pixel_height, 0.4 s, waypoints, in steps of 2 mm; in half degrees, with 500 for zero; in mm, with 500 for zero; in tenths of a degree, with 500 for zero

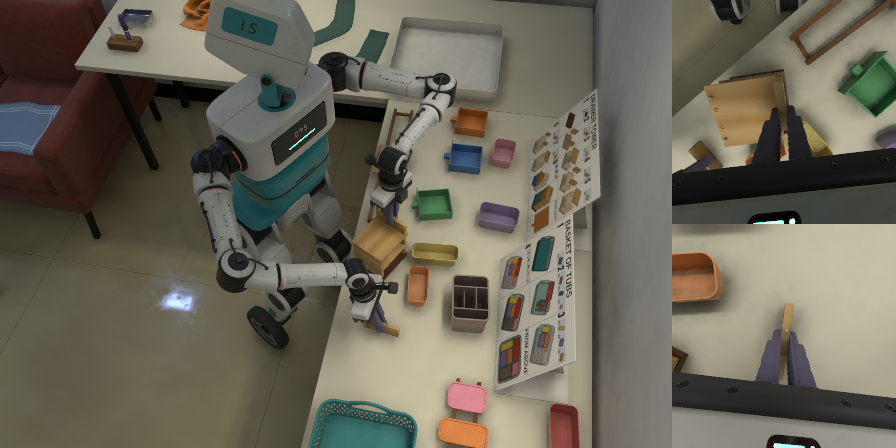R 16 1639 809, 24 97 -9, -35 0 -94, 10. L 58 1519 1088, 0 100 0, 65 0 76, 10. Base. Camera 2470, -6 81 58, 100 7 0

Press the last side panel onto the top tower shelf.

R380325416501500500490 L390219475500500500514 B500500500
